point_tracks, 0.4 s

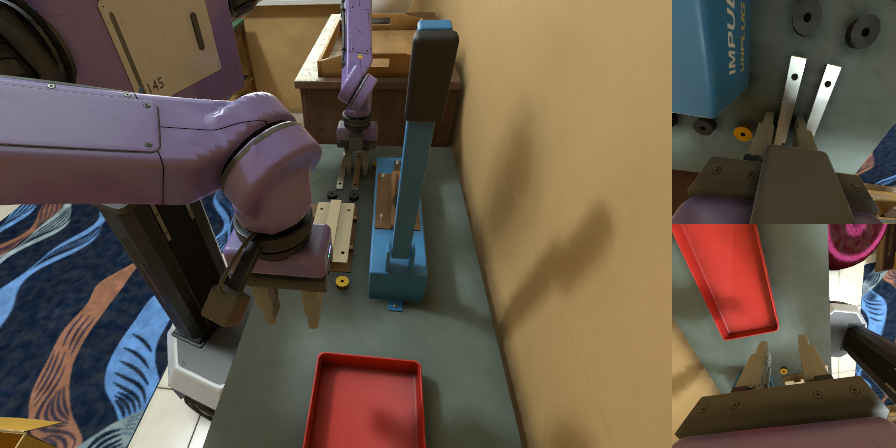R -50 102 410, 4 74 67, -99 -6 12, 40. L 56 -147 916, 4 74 68, -99 -5 12, 30. Base. Camera 524, -4 -74 -67
0: (276.9, 237.1, 0.329)
1: (317.2, 312.4, 0.406)
2: (267.4, 307.7, 0.414)
10: (356.3, 124.8, 0.835)
11: (346.7, 166.8, 0.919)
12: (365.8, 167.5, 0.913)
base: (0.000, 0.000, 0.000)

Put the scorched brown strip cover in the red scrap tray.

0: (306.7, 184.1, 0.417)
1: (335.3, 253.8, 0.495)
2: (294.0, 250.8, 0.502)
10: (357.2, 107.0, 0.805)
11: (347.2, 152.2, 0.888)
12: (366.9, 152.8, 0.883)
